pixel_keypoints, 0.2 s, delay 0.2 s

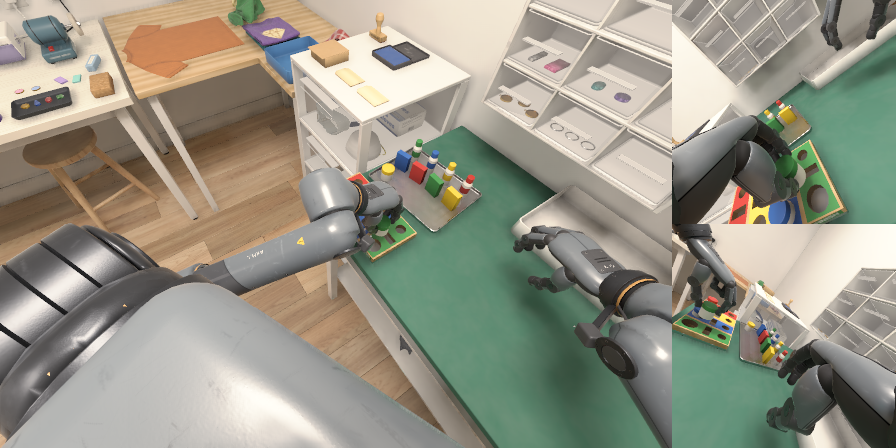R 355 72 524, -5 27 96, -13 -96 26, 44, tips 17 17 124, 26 77 125, 6 77 125, -15 77 121. L 101 -4 626, 13 47 87, -78 59 -20, 28, tips 17 -24 124, 25 -69 125, 6 -68 124, -14 -42 57. Base. Camera 610, 0 -56 -83

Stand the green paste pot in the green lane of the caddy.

R750540500t500500500i500499500m500500500r500499500 L539469511533519511544505506t502486497i499508498m500505498r500500500 B500500500
